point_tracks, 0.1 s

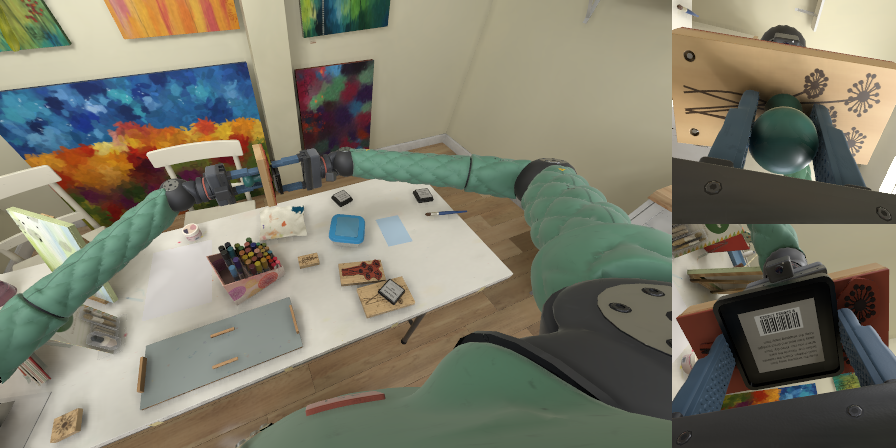R -164 -135 738, -94 26 -23, -2 -70 -71, 75. L -228 -132 735, 94 -26 23, 1 -65 -76, 38. Base. Camera 832, 0 -65 -76
0: (317.7, 167.2, 0.765)
1: (280.8, 189.1, 0.771)
2: (274.9, 161.6, 0.704)
10: (211.5, 186.7, 0.707)
11: (253.0, 168.9, 0.713)
12: (257.6, 184.9, 0.758)
base: (0.000, 0.000, 0.000)

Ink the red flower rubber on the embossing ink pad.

0: (314.5, 167.8, 0.764)
1: (277.2, 188.3, 0.766)
2: (271.7, 163.7, 0.706)
10: (211.1, 186.6, 0.708)
11: (254.1, 174.2, 0.728)
12: (255.7, 179.7, 0.744)
base: (0.000, 0.000, -0.001)
